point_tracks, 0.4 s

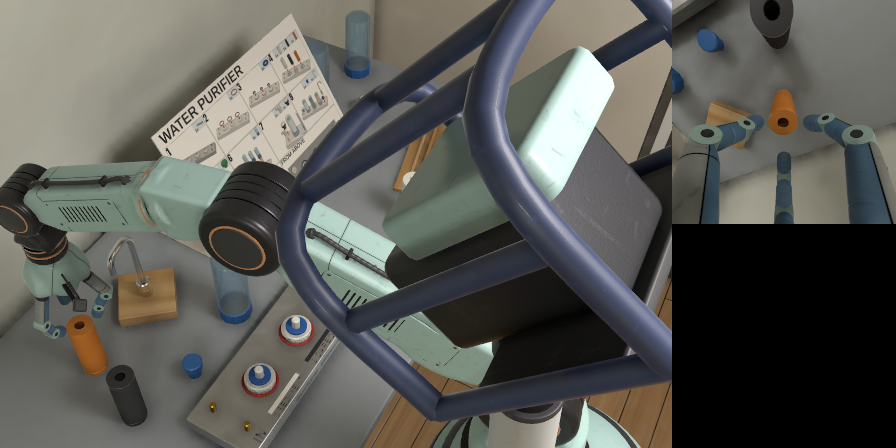R -406 137 1266, 0 67 74, -99 8 -7, 52, tips 0 -34 146, 29 17 146, -29 17 146. Base. Camera 1189, 0 -66 -75
0: (52.2, 262.1, 1.177)
1: (95.8, 309.4, 1.269)
2: (48.7, 313.2, 1.264)
3: (0.000, -0.034, 0.146)
4: (0.029, 0.017, 0.146)
5: (-0.029, 0.017, 0.146)
base: (0.000, 0.000, 0.000)

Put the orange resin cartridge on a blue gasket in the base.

0: (54.6, 266.4, 1.184)
1: (97.8, 313.0, 1.276)
2: (50.6, 316.8, 1.271)
